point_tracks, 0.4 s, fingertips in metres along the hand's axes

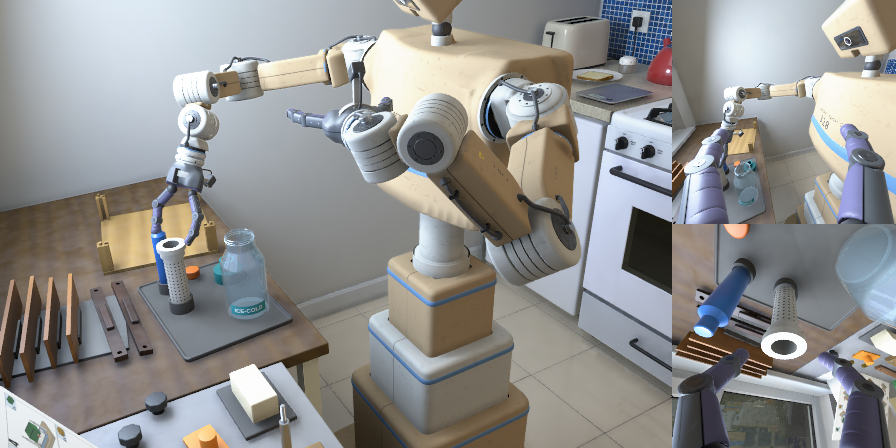R -341 18 1310, -24 97 2, 83 22 -52, 82, tips 0 -49 146, 0 49 147. L 6 -178 970, -19 -37 91, 98 -15 15, 126, tips 0 75 146, 0 -74 147. Base. Camera 773, -4 -89 -45
0: (185.0, 175.8, 1.308)
1: (154.8, 226.4, 1.336)
2: (188.6, 237.3, 1.284)
3 thumb: (0.000, -0.049, 0.146)
4 index: (0.000, 0.049, 0.147)
10: (356.7, 125.2, 0.861)
11: (384.9, 102.3, 0.981)
12: (292.4, 113.4, 0.959)
13 thumb: (0.000, 0.075, 0.146)
14 index: (0.000, -0.074, 0.147)
base: (0.000, 0.000, 0.000)

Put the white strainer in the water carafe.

0: (184.4, 186.8, 1.313)
1: (156.1, 237.6, 1.339)
2: (186.1, 247.7, 1.292)
3 thumb: (0.000, -0.044, 0.146)
4 index: (0.000, 0.043, 0.147)
10: (356.8, 125.2, 0.861)
11: (384.9, 102.3, 0.981)
12: (292.4, 113.4, 0.959)
